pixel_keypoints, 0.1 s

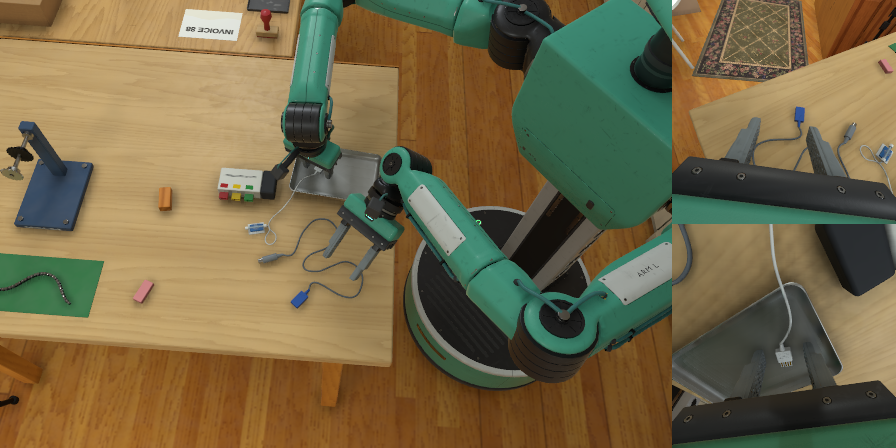R -40 -125 1253, 9 30 95, -86 -45 22, 46. L 13 72 1053, -53 80 30, -74 -60 29, 56. Camera 1930, 3 -47 -88

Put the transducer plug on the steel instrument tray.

R474379499494424499469405499 L541479500491537500521575500
